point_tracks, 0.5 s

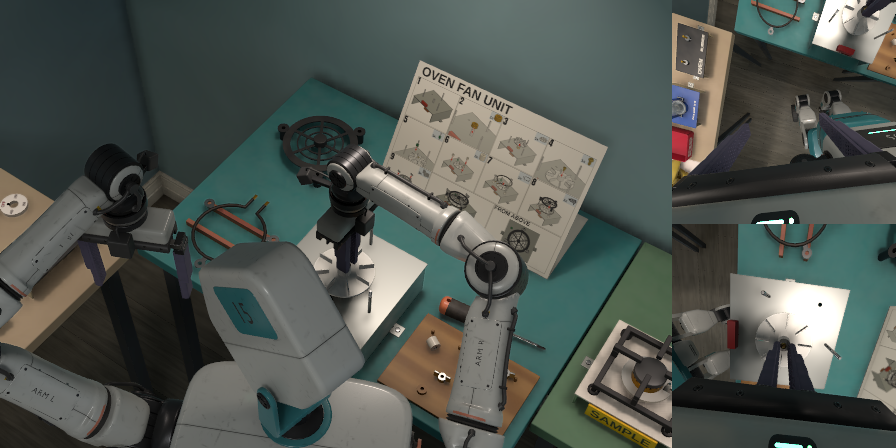R 20 68 1780, -1 62 78, 59 -63 51, 15. L -300 90 1499, -1 62 79, 99 13 -10, 128. Base. Camera 2419, 1 -62 -79
0: (347.5, 219.5, 1.685)
1: (340.6, 266.1, 1.771)
2: (351.5, 253.9, 1.788)
10: (129.7, 233.8, 1.404)
11: (188.2, 287.5, 1.491)
12: (96.3, 274.1, 1.506)
base: (0.000, 0.000, 0.000)

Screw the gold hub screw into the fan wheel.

0: (336.9, 217.1, 1.689)
1: (330.6, 263.3, 1.775)
2: (341.5, 251.4, 1.792)
10: (129.7, 233.5, 1.405)
11: (188.2, 287.3, 1.492)
12: (96.3, 273.9, 1.506)
